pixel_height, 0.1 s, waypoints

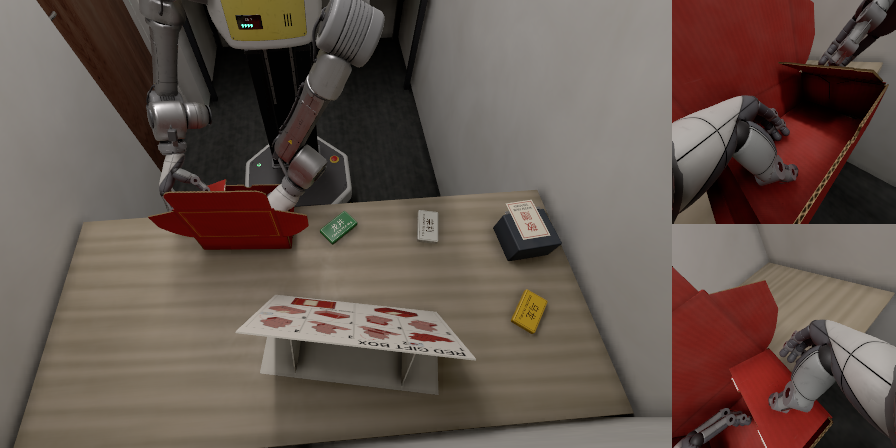R -371 785 489, 62 67 -40, -74 35 -57, 61, tips 12 12 134, 25 90 135, 6 89 135, -11 90 131. L -223 876 501, -42 90 12, 46 10 88, 49, tips 13 -19 134, 25 -83 135, 6 -84 135, -11 -85 131. Base. Camera 899, -1 88 48, 100 1 0

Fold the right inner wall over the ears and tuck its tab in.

R203219077524503522499t500500500i500499500m500499500r500499500 L261220010498500500501t500502500i500500500m500499500r500502500 B500500500
